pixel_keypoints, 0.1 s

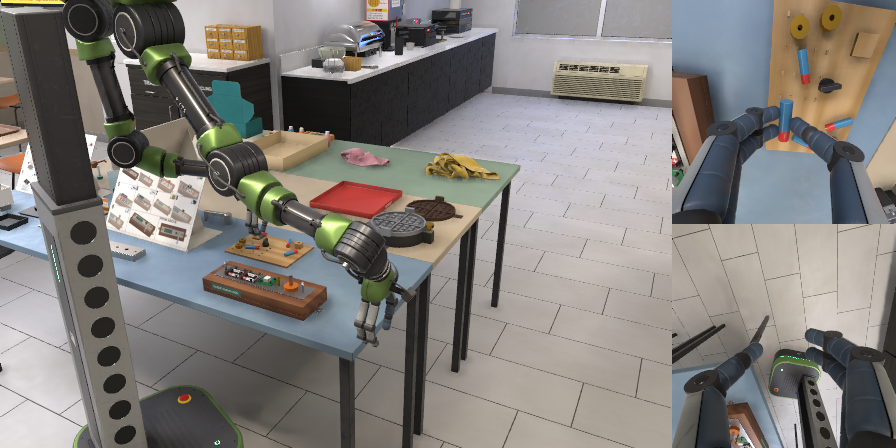R 89 223 1236, 2 92 40, -58 34 -74, 46, tips 0 -32 145, 12 31 147, -12 31 147. L -251 23 1961, 2 91 41, 48 -37 80, 9, tips 0 14 145, 12 -12 147, -12 -12 147. Base. Camera 902, -2 -92 -40

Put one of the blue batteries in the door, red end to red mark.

R542582500550646502532670498t500501500i500499500m500500500 L413464462417514461414518465t500494498i500504498m500506498 B500500500
